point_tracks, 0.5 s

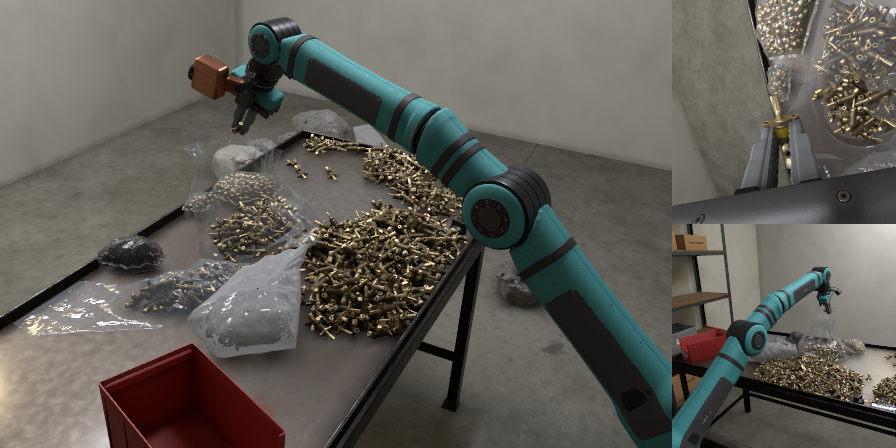R -204 -210 1524, -39 64 66, 79 60 -11, 11. Camera 792, 5 -88 -47
0: (257.6, 81.8, 1.444)
1: (234.0, 120.5, 1.525)
2: (245.4, 129.1, 1.522)

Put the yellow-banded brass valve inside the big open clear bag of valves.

0: (244.2, 131.5, 1.489)
1: (234.2, 178.2, 1.559)
2: (241.9, 181.7, 1.553)
